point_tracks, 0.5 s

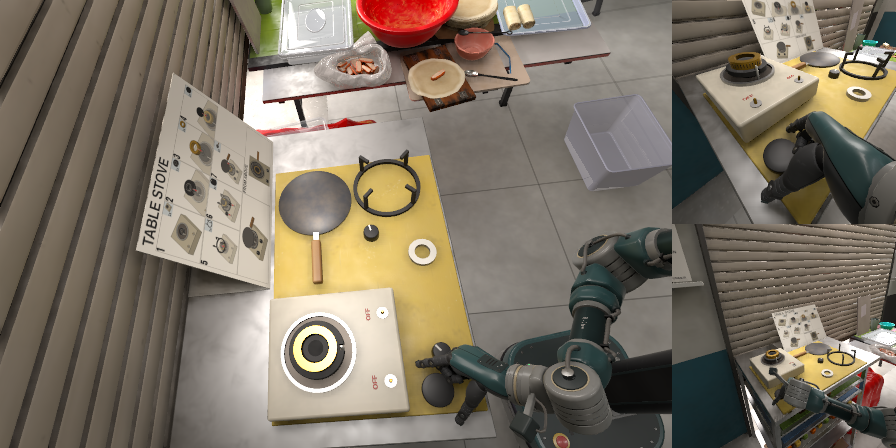R 190 302 664, -41 68 61, -54 -72 44, 67, tips 15 -9 124, 15 102 125, 6 43 74, -10 40 66, -22 39 60. Base. Camera 1622, -12 -45 -88
0: (482.2, 358.5, 0.591)
1: (455.4, 410.9, 0.644)
2: (423.8, 367.3, 0.683)
3: (0.015, -0.009, 0.124)
4: (0.015, 0.102, 0.125)
5: (0.006, 0.043, 0.074)
6: (-0.010, 0.040, 0.066)
7: (-0.022, 0.039, 0.060)
base: (0.000, 0.000, 0.000)

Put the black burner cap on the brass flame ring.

0: (482.3, 358.5, 0.591)
1: (454.0, 408.8, 0.647)
2: (425.4, 369.3, 0.682)
3: (0.015, -0.003, 0.124)
4: (0.015, 0.097, 0.125)
7: (-0.021, 0.039, 0.060)
